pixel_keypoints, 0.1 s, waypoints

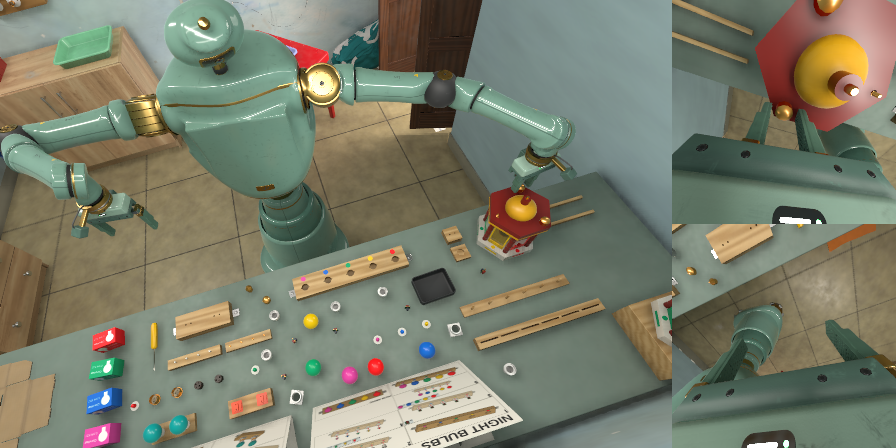R -546 10 920, 12 49 86, -99 15 5, 110. L 539 -112 996, 12 50 86, -92 38 -9, 34. Base. Camera 1042, -11 -50 -86

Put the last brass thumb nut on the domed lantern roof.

R265467501320499501274510500 L701396490675444491695432492 B500500500
